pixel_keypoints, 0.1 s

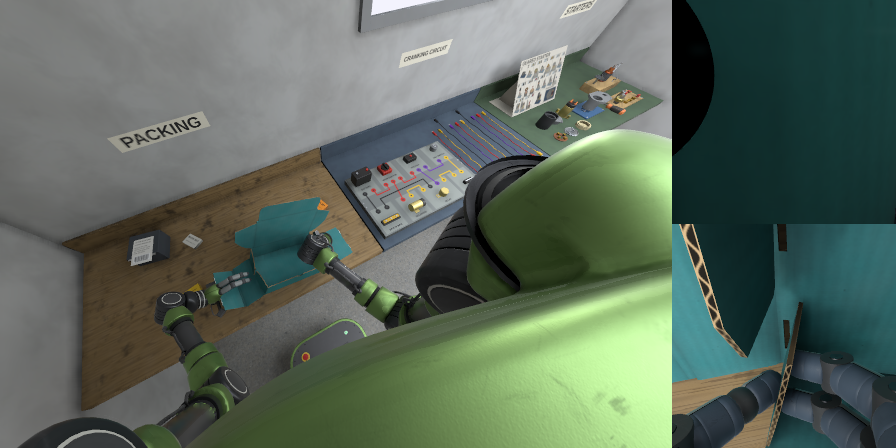R -104 87 943, -39 15 91, -83 38 -41, 0, tips 0 -8 142, 12 10 144, -12 3 143. L -324 201 819, 88 -38 30, -15 39 91, 36, tips 0 28 143, 12 -25 144, -12 -25 144. Base. Camera 919, 0 -50 -87

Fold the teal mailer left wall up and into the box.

R483527503476529503472532503t500522487i500475485m500492497 L379603506415583523411578490t500516503i500484503m500484503 B500500500
